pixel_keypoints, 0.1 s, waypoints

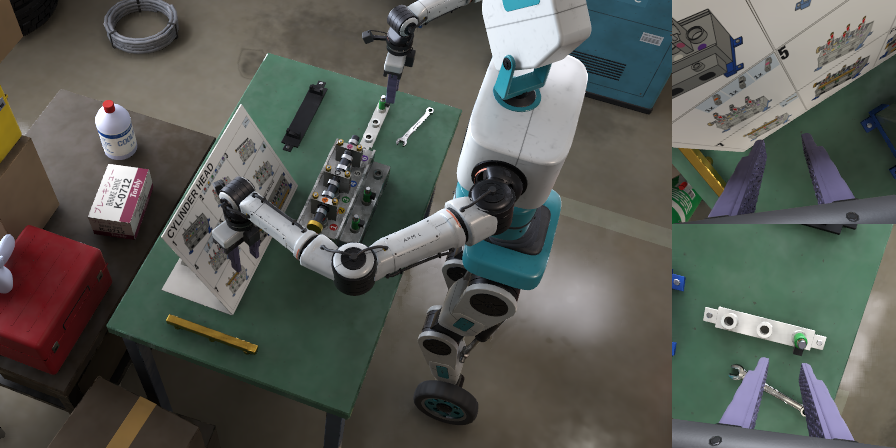R 157 -366 2193, -4 56 83, 25 -80 55, 38. L -214 83 1858, -4 56 83, 71 -57 41, 45. Base. Camera 2517, 4 -56 -83

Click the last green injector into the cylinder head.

R552254514545311514551289513 L406509500419539500399563500 B500500500
